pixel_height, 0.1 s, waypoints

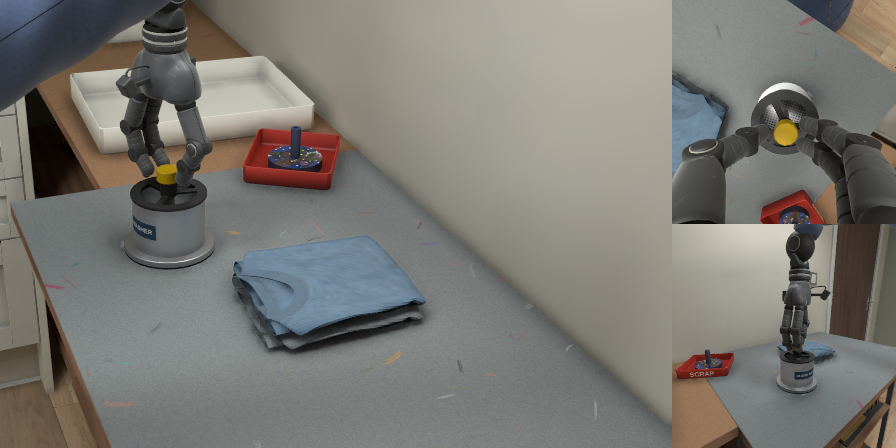R -207 643 1336, 0 100 0, -77 0 64, 37, tips 0 -30 176, 15 29 178, -15 29 178. Camera 776, 2 48 88, 100 -5 0

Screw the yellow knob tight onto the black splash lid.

R168165133500430500501t500500501i500500501m500500500
